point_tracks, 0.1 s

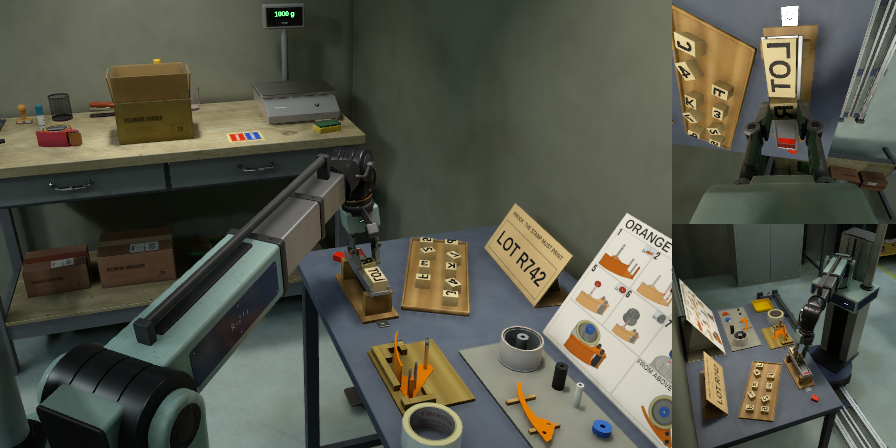R 66 77 1360, 15 87 48, -94 27 -19, 32. Base. Camera 773, 0 -90 -44
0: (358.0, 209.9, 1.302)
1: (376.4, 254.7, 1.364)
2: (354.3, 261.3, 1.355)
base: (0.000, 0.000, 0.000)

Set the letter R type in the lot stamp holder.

0: (363.9, 210.9, 1.305)
1: (370.7, 259.1, 1.362)
2: (361.9, 261.0, 1.357)
